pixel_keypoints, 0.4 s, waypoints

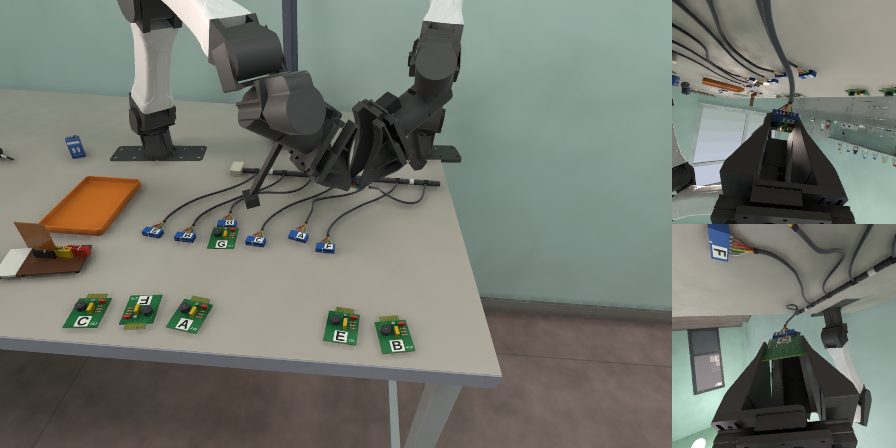R 2 -74 658, 70 22 68, -49 -55 68, 44. L 40 -78 681, -77 64 -2, 48 56 -67, 31. Camera 463, 4 -78 -63

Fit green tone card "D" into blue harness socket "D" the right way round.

R441395501512450493488414511 L576363500528439504516421494
